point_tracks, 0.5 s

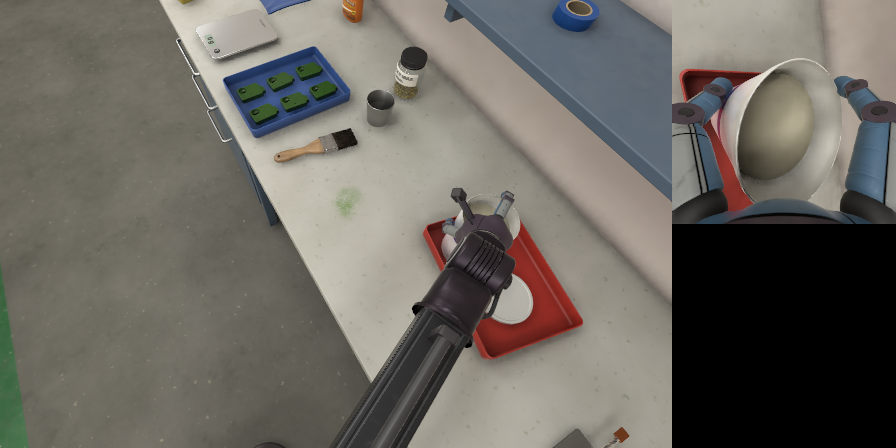R 303 3 687, 43 -22 88, 90 8 -42, 118, tips 0 -70 147, 60 30 147, -56 29 147. Camera 1607, 2 -44 -90
0: (481.9, 240.3, 0.582)
1: (449.4, 221.9, 0.716)
2: (523.7, 227.5, 0.658)
3: (0.000, -0.070, 0.147)
4: (0.060, 0.030, 0.147)
5: (-0.056, 0.029, 0.147)

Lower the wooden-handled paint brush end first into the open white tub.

0: (481.8, 240.3, 0.583)
1: (443.3, 221.6, 0.722)
2: (530.9, 228.2, 0.653)
3: (0.000, -0.082, 0.147)
4: (0.071, 0.040, 0.146)
5: (-0.071, 0.040, 0.147)
